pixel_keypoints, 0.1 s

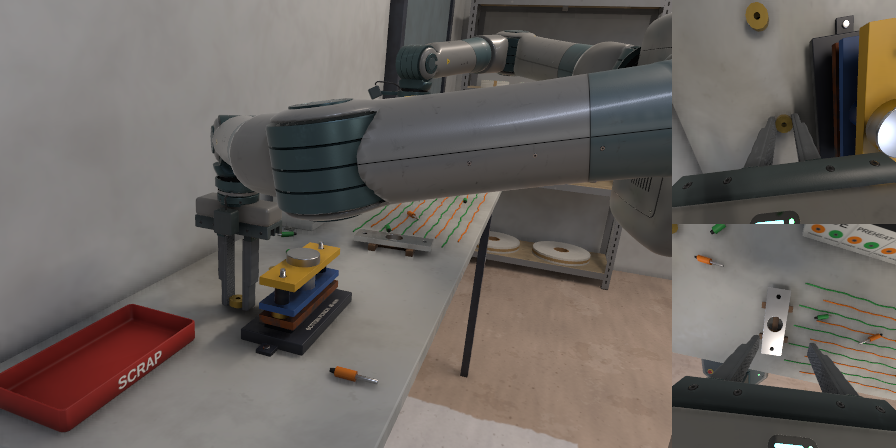R 155 -88 1165, -5 95 29, 28 -27 92, 84. L -159 122 853, -5 96 29, 93 16 -34, 27. Base. Camera 1194, 6 -95 -29

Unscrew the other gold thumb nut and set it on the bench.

R573359500 L402509500408615506397611495
